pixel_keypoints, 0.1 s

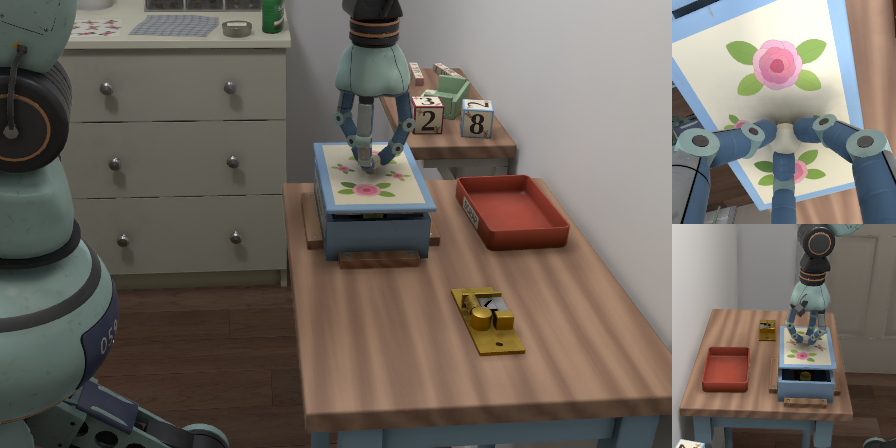R 44 -88 1091, -1 89 46, 73 32 -60, 16, tips 0 -15 145, 14 8 146, -14 8 146. Base. Camera 541, 2 -88 -47

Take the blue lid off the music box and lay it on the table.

R538276453521408458549424452t500528480i464479467m536480467 B500500500
